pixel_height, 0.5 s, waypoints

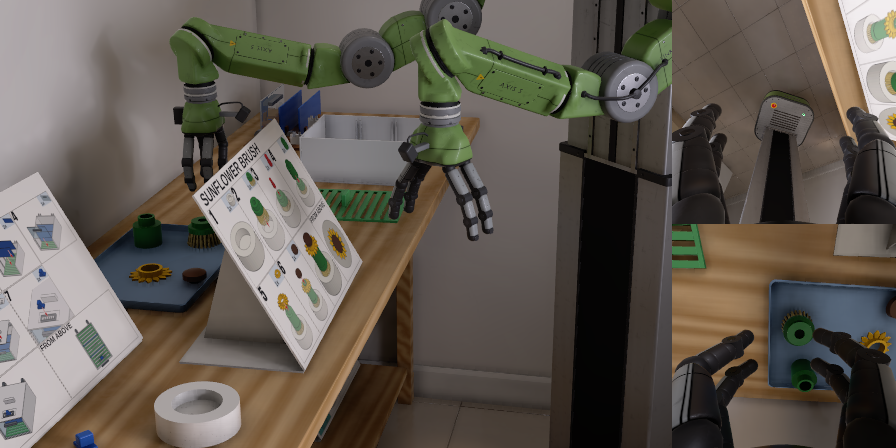R -259 631 1998, 1 100 1, -17 1 -99, 61, tips 18 -39 147, 18 38 147, -18 38 147, -18 -39 147. L 139 576 1588, 0 100 0, -74 0 68, 126, tips 18 74 147, 18 -74 147, -18 -74 147, -18 74 147. Base. Camera 757, -1 34 94, 100 3 0

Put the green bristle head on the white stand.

R198188111499500501501t500499500i500500500m500500500r500500500 L439217181500500500500 B500500500
